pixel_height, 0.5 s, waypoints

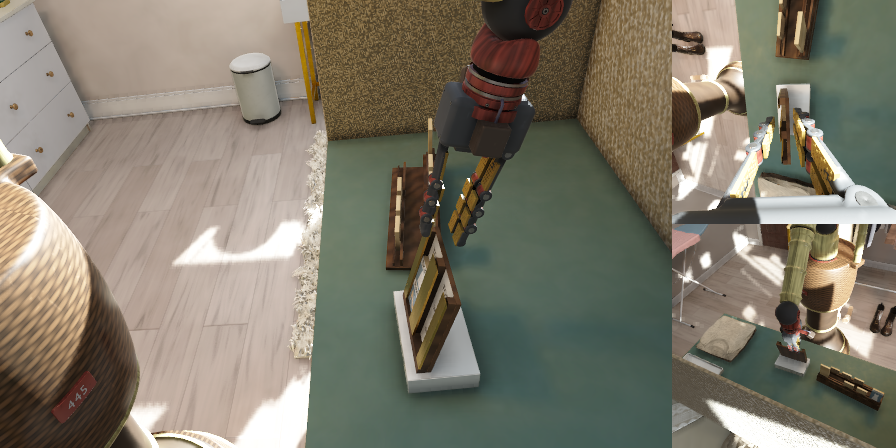R 90 429 497, -26 96 -2, 96 26 3, 30. Camera 632, -8 64 77, 99 12 0

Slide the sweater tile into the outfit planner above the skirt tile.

R439154212499507487500
